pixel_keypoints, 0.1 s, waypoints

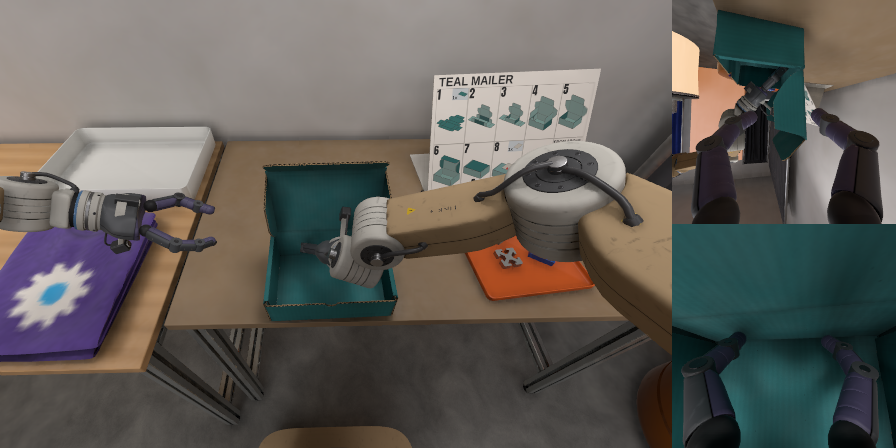R -12 56 694, -18 0 98, 97 13 18, 90, tips 0 -53 146, 0 53 147. L -228 1 548, 86 12 49, -29 -68 68, 64, tips 0 40 146, 0 -40 147. Base. Head -1 49. Camera 599, 0 -65 -76

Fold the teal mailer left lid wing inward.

R504538509468527506518536508t500499500i500500500 L290486500t500500500i500500500 B500501500
